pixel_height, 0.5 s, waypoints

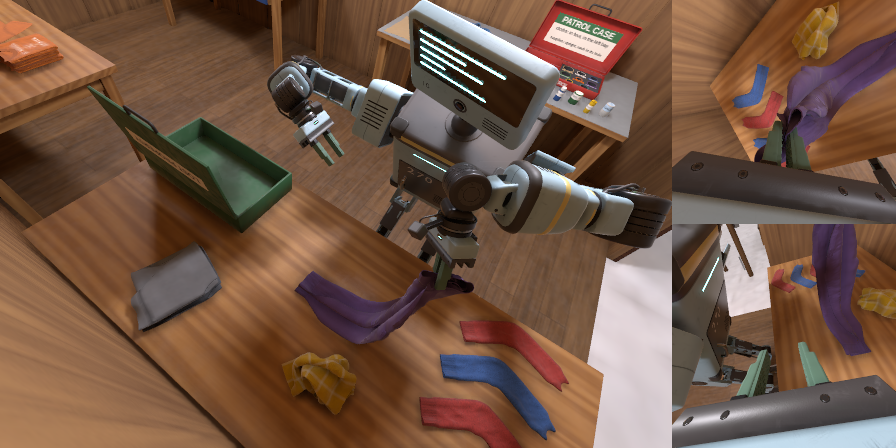R 67 632 692, 67 57 -47, -58 0 -82, 40. L 277 572 283, 3 90 -44, -11 44 89, 7. Base. Camera 941, 9 81 58, 99 -11 0

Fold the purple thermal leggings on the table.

R334156309500500500500 L464260441486520500499 B500500500
